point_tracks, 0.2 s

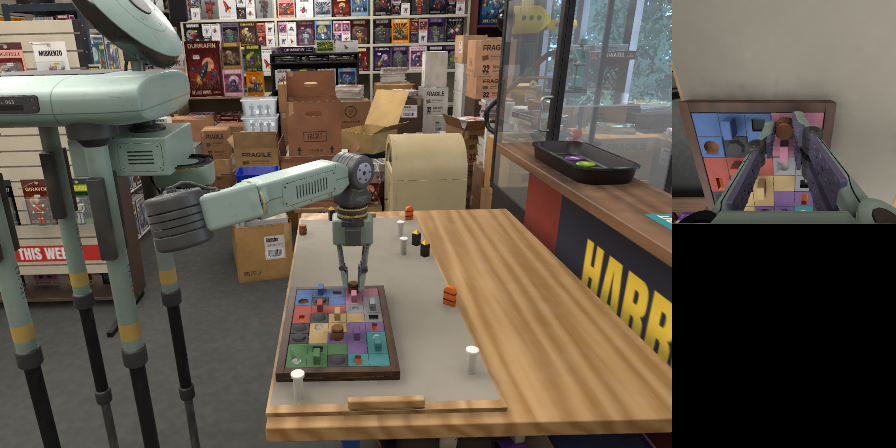R 38 123 1113, 2 94 34, 100 -2 -1, 21. Base. Camera 550, -2 -94 -34
0: (351.6, 227.7, 1.072)
1: (342.8, 279.5, 1.113)
2: (361.7, 279.2, 1.113)
base: (0.000, 0.000, 0.000)

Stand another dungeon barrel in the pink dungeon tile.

0: (351.6, 228.3, 1.073)
1: (339.4, 280.1, 1.114)
2: (365.1, 279.6, 1.113)
